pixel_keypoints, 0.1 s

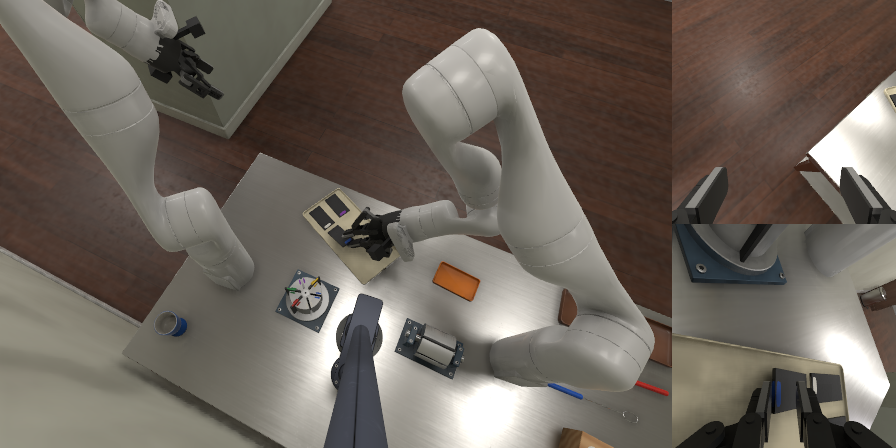R 44 34 822, -76 20 62, -49 -81 -34, 20. L -287 -331 791, 53 15 83, 41 82 -40, 85. Camera 1644, 0 -42 -91

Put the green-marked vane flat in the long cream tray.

R561511503522534503514514503 L327241500
